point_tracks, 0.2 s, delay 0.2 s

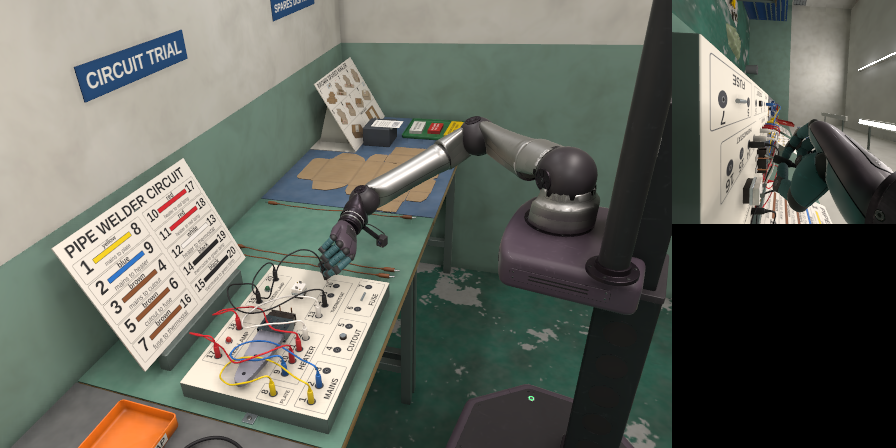R -36 116 1226, -71 70 -7, 27 18 -95, 0, tips 18 35 106, 19 56 108, 7 45 64, -10 43 57, -22 42 52. Base. Camera 1591, -7 -86 -50
0: (356.6, 237.1, 1.235)
1: (318.2, 272.8, 1.236)
2: (320.4, 275.2, 1.217)
3: (0.018, 0.035, 0.106)
4: (0.019, 0.056, 0.108)
5: (0.007, 0.045, 0.064)
6: (-0.010, 0.043, 0.057)
7: (-0.022, 0.042, 0.052)
base: (0.000, 0.000, 0.000)

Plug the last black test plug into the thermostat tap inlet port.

0: (360.6, 245.9, 1.221)
1: (319.8, 278.3, 1.236)
2: (322.3, 282.7, 1.218)
3: (0.018, 0.039, 0.104)
4: (0.020, 0.052, 0.106)
6: (-0.010, 0.042, 0.057)
7: (-0.022, 0.042, 0.051)
